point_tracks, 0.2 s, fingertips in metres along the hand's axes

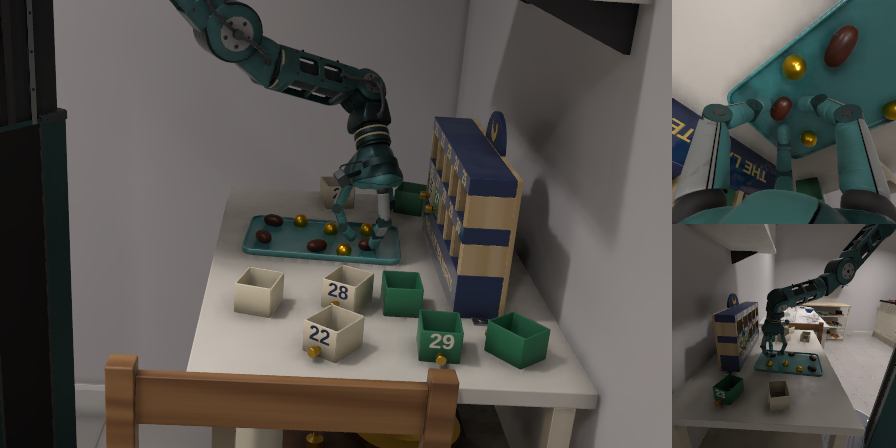R 54 18 1544, -7 93 35, -39 -35 85, 37, tips 0 -27 153, 23 13 152, -23 13 152. Base. Camera 583, 7 -93 -35
0: (372.9, 166.6, 1.502)
1: (373.6, 239.4, 1.520)
2: (359.9, 227.6, 1.568)
3 thumb: (0.000, -0.027, 0.153)
4 index: (0.023, 0.013, 0.152)
5 middle: (-0.023, 0.013, 0.152)
base: (0.000, 0.000, 0.000)

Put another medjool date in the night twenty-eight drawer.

0: (372.4, 171.8, 1.506)
1: (372.1, 243.4, 1.527)
2: (360.6, 233.4, 1.568)
3 thumb: (0.000, -0.021, 0.153)
4 index: (0.019, 0.011, 0.152)
5 middle: (-0.019, 0.011, 0.152)
